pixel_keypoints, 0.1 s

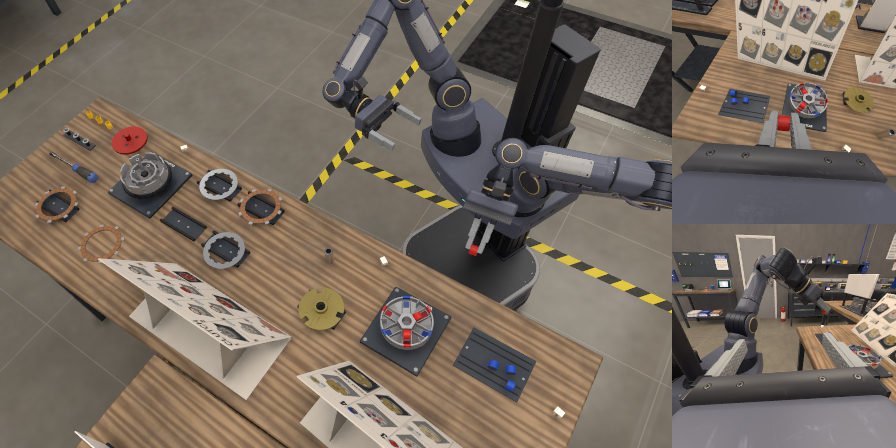R 177 -240 1392, 77 54 -33, -63 62 -46, 110. L 323 51 1231, -31 93 19, -88 -36 30, 17. Base. Camera 1329, -7 -54 -84

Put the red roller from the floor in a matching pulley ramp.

R530330500580342500551382500 L654463490626530494637537495
